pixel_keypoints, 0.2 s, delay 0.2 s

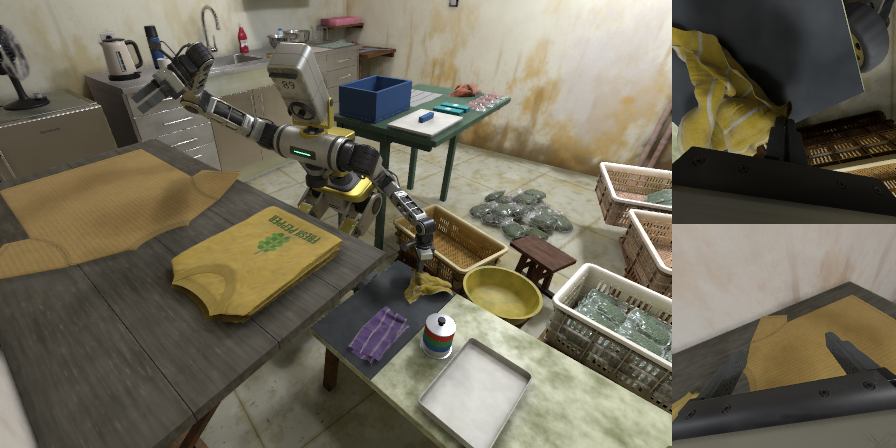R -539 -334 956, -74 66 -12, -54 -47 69, 110. L 344 182 1426, 2 83 56, -6 -56 82, 3. Base. Camera 1003, -2 -83 -56

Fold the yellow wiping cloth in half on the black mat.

R339279500 L584529501580560504583568497 B500500500
